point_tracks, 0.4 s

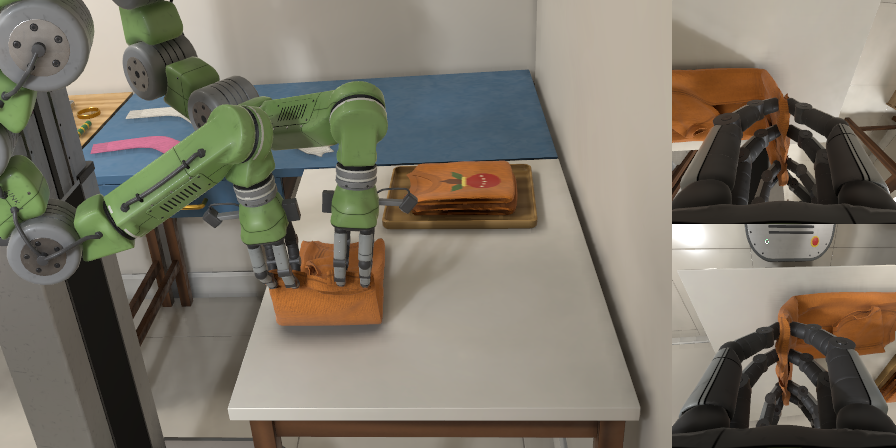R -82 81 1249, 21 81 54, 8 -57 82, 2, tips 18 -6 147, 18 12 146, -18 8 147, -18 -11 148. L 27 78 1236, -2 92 39, -10 39 -92, 2, tips 18 7 147, 18 -11 146, -18 -9 148, -18 9 148. Base. Camera 1562, -9 -87 -48
0: (262.2, 211.9, 1.184)
1: (281.0, 280.1, 1.240)
2: (283.0, 271.2, 1.258)
3: (0.018, -0.006, 0.147)
4: (0.018, 0.012, 0.146)
5: (-0.018, 0.008, 0.147)
6: (-0.018, -0.011, 0.148)
10: (354.6, 201.1, 1.189)
11: (352.0, 277.4, 1.226)
12: (353.2, 271.0, 1.246)
13: (0.018, 0.007, 0.147)
14: (0.018, -0.011, 0.146)
15: (-0.018, -0.009, 0.148)
16: (-0.018, 0.009, 0.148)
base: (0.000, 0.000, 0.000)

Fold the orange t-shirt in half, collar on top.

0: (263.5, 188.6, 1.198)
1: (282.2, 255.7, 1.257)
2: (283.9, 247.8, 1.273)
3: (0.018, 0.018, 0.132)
4: (0.018, -0.021, 0.127)
5: (-0.018, -0.025, 0.125)
6: (-0.018, 0.025, 0.125)
10: (355.4, 175.6, 1.211)
11: (352.5, 252.3, 1.242)
12: (353.6, 247.6, 1.261)
13: (0.018, -0.018, 0.132)
14: (0.018, 0.022, 0.126)
15: (-0.018, 0.027, 0.124)
16: (-0.018, -0.028, 0.124)
